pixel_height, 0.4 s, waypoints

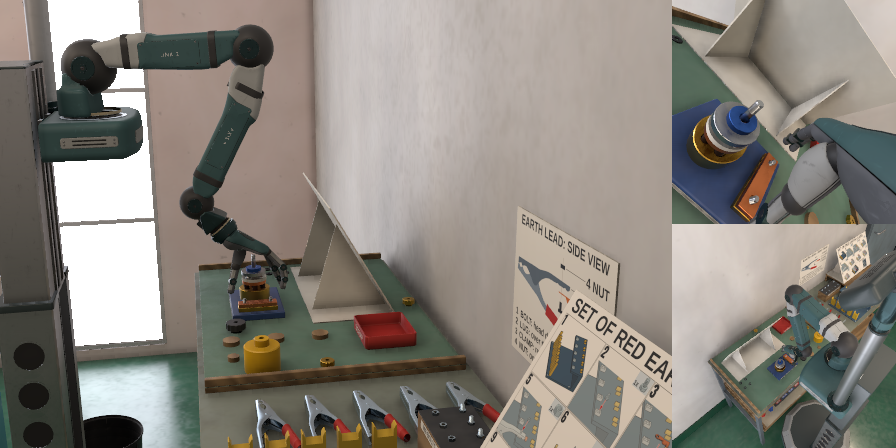R -190 600 1759, 7 99 -10, 98 -5 18, 96, tips 15 -12 123, 24 106 124, 7 105 125. Base. Camera 685, 0 25 97, 100 1 0

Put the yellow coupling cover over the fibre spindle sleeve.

R255287093507524499490t500509501i500490501m500493500 B500500500
